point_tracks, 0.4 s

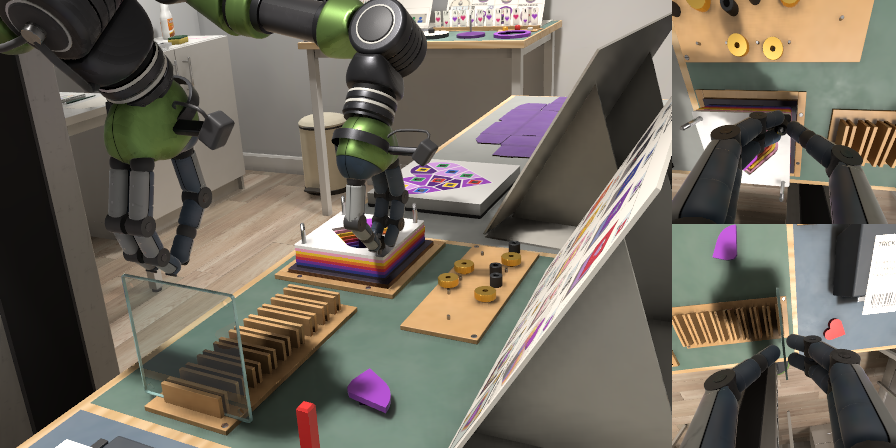R -147 25 661, 5 95 30, -49 29 -82, 7, tips 0 -13 145, 12 11 147, -12 11 147. L 51 15 915, 13 90 42, -56 42 -72, 3, tips 0 11 145, 12 -8 146, -12 -10 147. Base. Camera 414, -8 -93 -36
0: (151.3, 115.8, 0.625)
1: (178.8, 246.5, 0.672)
2: (158.2, 256.2, 0.650)
3: (0.000, -0.013, 0.145)
4: (0.012, 0.011, 0.147)
5: (-0.012, 0.011, 0.147)
10: (365.7, 142.5, 0.865)
11: (372.1, 239.3, 0.907)
12: (381.8, 231.1, 0.924)
13: (0.000, 0.011, 0.145)
14: (0.012, -0.008, 0.146)
15: (-0.012, -0.010, 0.147)
base: (0.000, 0.000, 0.000)

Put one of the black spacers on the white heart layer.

0: (151.5, 115.9, 0.625)
1: (178.9, 246.7, 0.672)
2: (158.4, 256.3, 0.650)
5: (-0.012, 0.011, 0.146)
10: (365.9, 147.6, 0.868)
11: (373.1, 243.3, 0.911)
12: (381.5, 236.2, 0.925)
13: (0.000, 0.008, 0.144)
14: (0.012, -0.006, 0.145)
15: (-0.012, -0.007, 0.146)
